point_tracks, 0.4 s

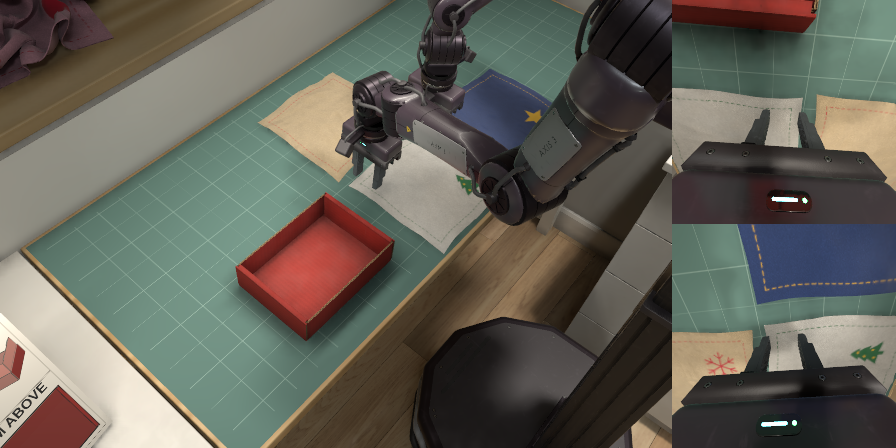R 196 -205 1362, -3 61 79, 73 55 -40, 39. L 63 -96 1273, -3 61 79, -73 -55 40, 40. Base. Camera 979, 3 -61 -79
0: (436.0, 81.6, 1.267)
1: (416.6, 119.3, 1.373)
2: (438.7, 133.0, 1.350)
10: (371.4, 130.6, 1.178)
11: (355.4, 166.7, 1.285)
12: (378.3, 182.6, 1.261)
base: (0.000, 0.000, 0.000)

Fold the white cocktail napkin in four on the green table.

0: (435.4, 87.1, 1.278)
1: (416.2, 124.1, 1.385)
2: (438.1, 137.7, 1.362)
10: (371.7, 135.8, 1.189)
11: (355.8, 171.1, 1.296)
12: (378.5, 186.9, 1.272)
